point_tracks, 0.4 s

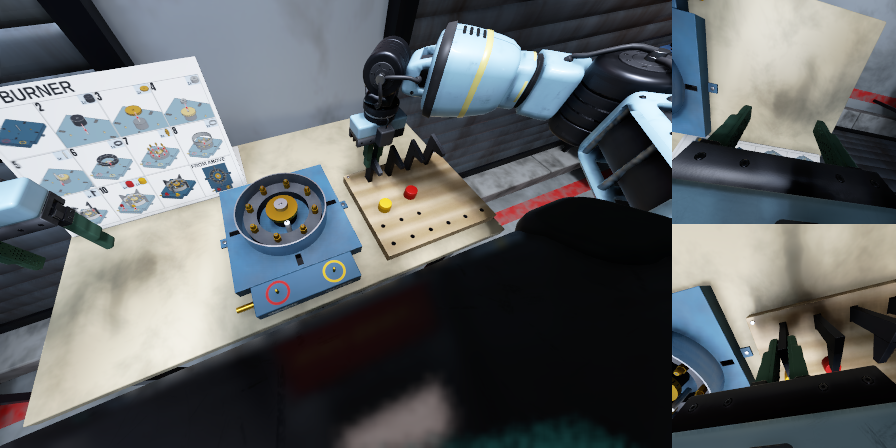R 88 -158 560, 0 53 85, 93 -31 19, 12. L -415 41 349, 0 53 85, -93 31 -19, 87. Base. Head -22 58. Camera 454, 0 -53 -85
0: (378.0, 114.7, 0.458)
1: (364.6, 161.5, 0.557)
2: (376.1, 158.2, 0.563)
10: (-41.3, 202.6, 0.247)
11: (27.6, 261.4, 0.339)
12: (107.2, 238.4, 0.359)
base: (0.000, 0.000, 0.000)
head: (-0.384, 1.011)

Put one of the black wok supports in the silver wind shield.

0: (379.3, 107.1, 0.445)
1: (367.5, 155.8, 0.544)
2: (374.9, 153.7, 0.548)
10: (-40.9, 202.7, 0.248)
11: (27.8, 261.4, 0.339)
12: (107.3, 238.4, 0.360)
head: (-0.382, 1.011)
